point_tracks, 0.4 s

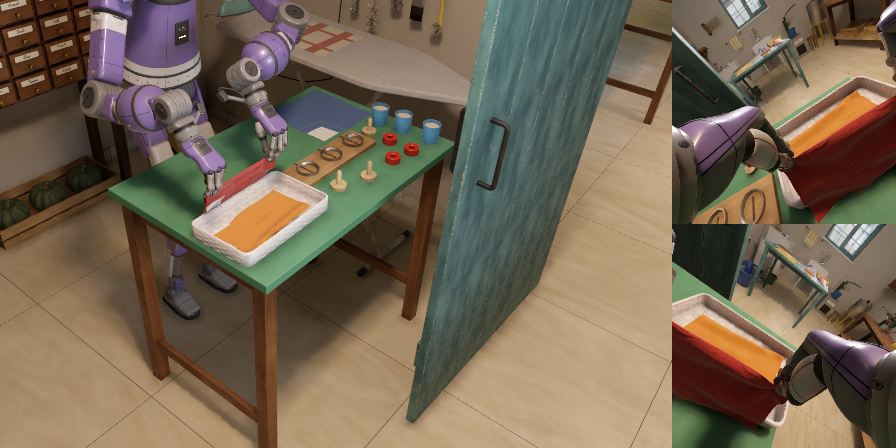R -302 -87 1595, -5 79 61, 79 41 -46, 0, tips 15 39 123, 22 47 125, 4 46 125, -13 47 122. L -178 -184 1731, -5 83 56, -79 -37 49, 0, tips 15 -41 126, 22 -53 127, 8 -51 126, -13 -47 122. Base. Camera 1853, 5 -79 -61
0: (209.4, 146.1, 1.522)
1: (209.9, 186.4, 1.600)
2: (215.5, 189.5, 1.591)
3: (0.015, 0.039, 0.123)
4: (0.022, 0.047, 0.125)
5: (0.004, 0.046, 0.125)
6: (-0.013, 0.047, 0.122)
10: (268.2, 112.8, 1.665)
11: (266.0, 153.0, 1.736)
12: (271.5, 155.4, 1.726)
13: (0.015, -0.041, 0.126)
14: (0.022, -0.053, 0.127)
15: (0.008, -0.051, 0.126)
16: (-0.013, -0.047, 0.122)
base: (0.000, 0.000, 0.000)

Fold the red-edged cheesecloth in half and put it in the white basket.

0: (219.1, 158.0, 1.519)
1: (219.1, 197.9, 1.597)
2: (224.8, 201.1, 1.588)
3: (0.021, 0.075, 0.103)
4: (0.017, 0.024, 0.111)
5: (0.005, 0.034, 0.118)
6: (-0.013, 0.048, 0.122)
10: (277.2, 122.5, 1.670)
11: (274.5, 163.8, 1.735)
12: (280.1, 165.9, 1.725)
13: (0.021, -0.086, 0.100)
14: (0.018, -0.026, 0.112)
15: (0.005, -0.037, 0.118)
